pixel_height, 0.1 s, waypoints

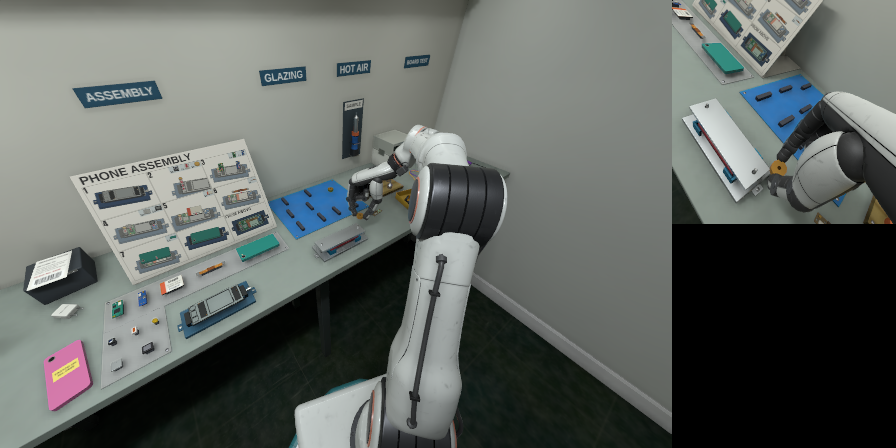R 85 506 648, -10 98 -17, -89 -1 46, 8, tips 21 46 176, 22 87 178, 10 64 89, -15 61 80, -31 59 72. Camera 581, 0 65 76, 100 0 0

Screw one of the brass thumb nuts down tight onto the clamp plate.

R360214072498496500492t501509498i501490497m500500501r500500500l501500500
